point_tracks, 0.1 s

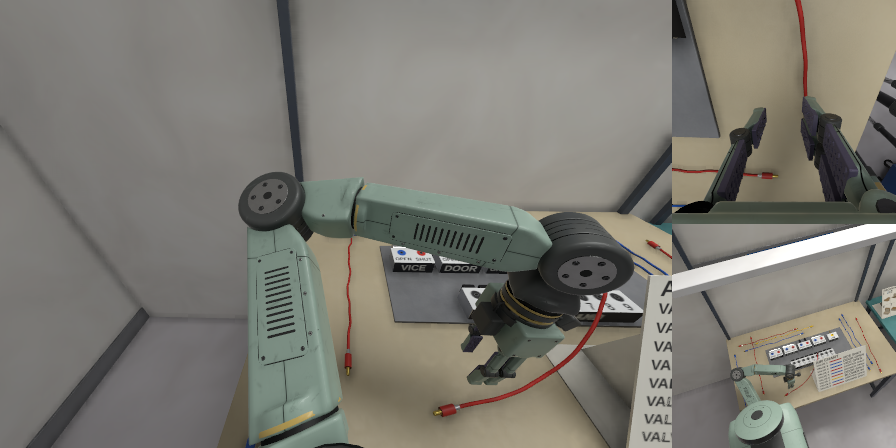R 241 230 397, -7 81 58, 0 58 -82, 40. Base. Camera 515, 0 -82 -57
0: (512.5, 317.5, 0.328)
1: (468.2, 341.1, 0.421)
2: (485.7, 378.0, 0.372)
base: (0.000, 0.000, 0.000)

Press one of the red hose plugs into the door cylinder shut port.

0: (512.4, 338.8, 0.316)
1: (459.3, 360.8, 0.405)
2: (482.4, 401.4, 0.357)
